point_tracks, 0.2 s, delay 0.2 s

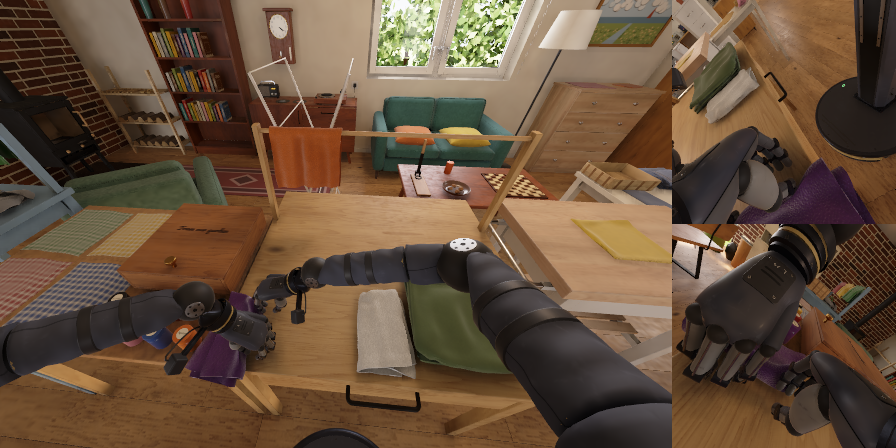R -189 243 645, -20 72 66, -97 -22 -6, 17, tips 15 32 124, 22 64 126, 3 65 125, -13 68 122, -29 68 111. L -208 319 559, -17 73 66, -98 -18 -5, 16, tips 15 -34 123, 22 -63 125, 4 -66 125, -14 -69 123, -29 -68 110. Base. Head 0 41. Camera 1437, 0 -75 -66
0: (269.6, 285.1, 0.565)
1: (275.8, 308.7, 0.646)
2: (262.9, 306.1, 0.644)
3: (0.015, 0.032, 0.124)
4: (0.022, 0.064, 0.126)
5: (0.003, 0.065, 0.125)
6: (-0.013, 0.068, 0.122)
7: (-0.029, 0.068, 0.111)
10: (247.0, 331.5, 0.479)
11: (244.4, 349.9, 0.558)
12: (258.7, 352.1, 0.560)
13: (0.015, -0.034, 0.123)
14: (0.022, -0.063, 0.125)
15: (0.004, -0.066, 0.125)
16: (-0.014, -0.069, 0.123)
17: (-0.029, -0.068, 0.110)
base: (0.000, 0.000, 0.000)
head: (0.000, 0.722)

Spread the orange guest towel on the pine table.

0: (278.2, 277.5, 0.555)
1: (288.8, 303.7, 0.635)
2: (268.5, 298.0, 0.638)
3: (0.015, 0.019, 0.124)
4: (0.022, 0.074, 0.126)
5: (0.004, 0.074, 0.125)
6: (-0.013, 0.074, 0.122)
7: (-0.028, 0.077, 0.109)
10: (247.0, 321.3, 0.476)
11: (242.8, 342.3, 0.554)
12: (267.3, 343.4, 0.558)
13: (0.015, -0.020, 0.124)
14: (0.021, -0.074, 0.125)
15: (0.004, -0.075, 0.125)
16: (-0.013, -0.074, 0.122)
17: (-0.028, -0.077, 0.109)
